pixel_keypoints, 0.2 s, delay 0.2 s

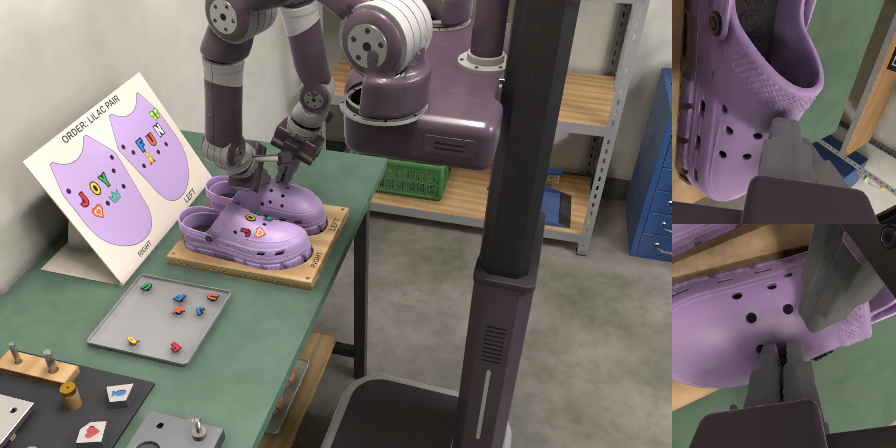R -110 -103 1492, -33 69 64, -87 -49 8, 6. L -154 -96 1468, 22 19 96, 18 -97 15, 0. Base. Camera 903, -1 -81 -58

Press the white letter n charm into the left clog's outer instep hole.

R464351526452429509440419511 L407414509427429509426442509 B500500500
